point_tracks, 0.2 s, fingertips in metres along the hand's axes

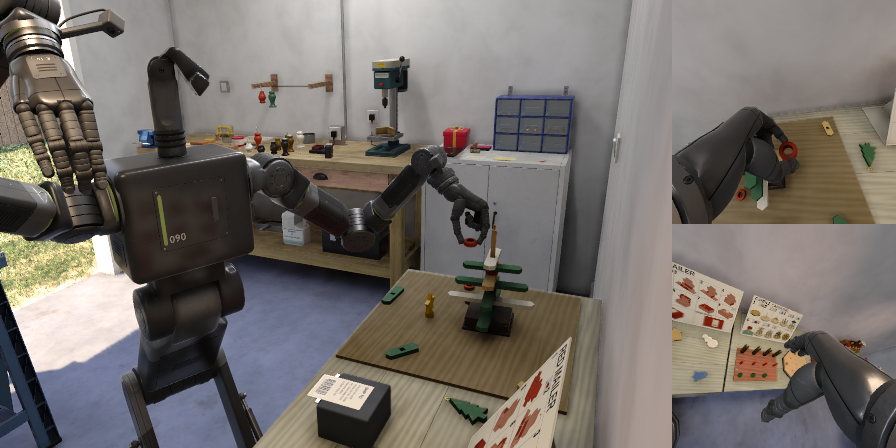R -304 -63 630, 4 94 33, 60 24 -76, 96, tips 15 -12 123, 21 106 124, 4 106 125, -13 107 122, -28 104 102. L 322 36 1250, -5 99 -11, -98 -3 19, 16, tips 15 -25 124, 15 -66 125, 7 -44 66, -10 -41 59, -21 -41 54. Base. Camera 739, -4 -94 -33
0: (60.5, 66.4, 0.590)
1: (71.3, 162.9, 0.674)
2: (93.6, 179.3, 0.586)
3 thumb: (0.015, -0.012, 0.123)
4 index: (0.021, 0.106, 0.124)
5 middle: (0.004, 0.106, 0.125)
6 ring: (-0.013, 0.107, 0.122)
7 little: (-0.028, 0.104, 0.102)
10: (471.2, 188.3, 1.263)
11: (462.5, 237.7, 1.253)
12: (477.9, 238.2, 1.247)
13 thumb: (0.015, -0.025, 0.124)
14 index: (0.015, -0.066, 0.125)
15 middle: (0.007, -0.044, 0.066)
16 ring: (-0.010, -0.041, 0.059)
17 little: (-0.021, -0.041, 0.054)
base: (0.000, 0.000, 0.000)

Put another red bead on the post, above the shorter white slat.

0: (60.7, 66.3, 0.590)
1: (71.5, 162.9, 0.675)
2: (93.8, 179.2, 0.586)
10: (485.6, 175.6, 1.287)
11: (478.8, 223.8, 1.274)
12: (487.7, 224.2, 1.269)
13 thumb: (0.015, -0.033, 0.123)
14 index: (0.016, -0.058, 0.123)
15 middle: (0.007, -0.044, 0.064)
16 ring: (-0.011, -0.042, 0.057)
17 little: (-0.021, -0.041, 0.053)
